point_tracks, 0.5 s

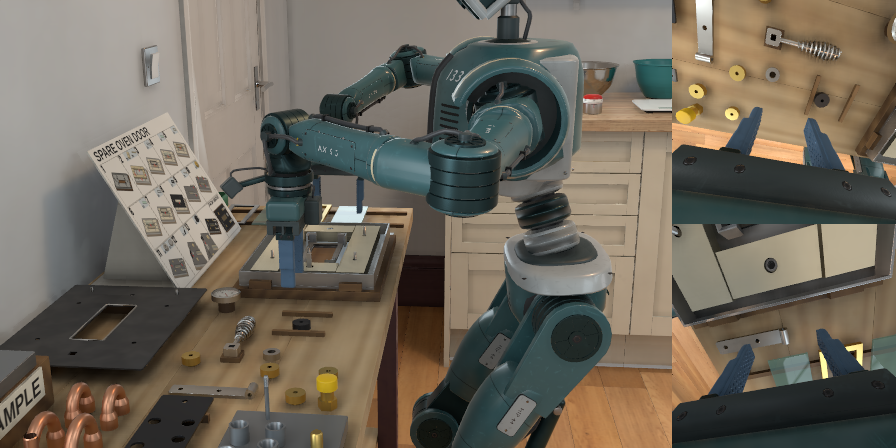R 6 -37 1881, 1 96 27, -99 -3 14, 78. L -64 70 1304, 2 96 29, 15 -28 95, 53. Base. Camera 558, -2 -96 -28
0: (337.2, 150.3, 1.848)
1: (360.5, 206.3, 1.874)
2: (315.0, 205.0, 1.888)
10: (288.6, 192.0, 1.270)
11: (296.0, 262.5, 1.339)
12: (286.5, 279.1, 1.269)
base: (0.000, 0.000, 0.000)

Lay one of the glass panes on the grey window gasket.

0: (347.6, 145.7, 1.968)
1: (369.5, 198.3, 1.994)
2: (326.7, 197.2, 2.008)
10: (288.6, 191.9, 1.270)
11: (296.1, 262.5, 1.339)
12: (286.5, 279.0, 1.269)
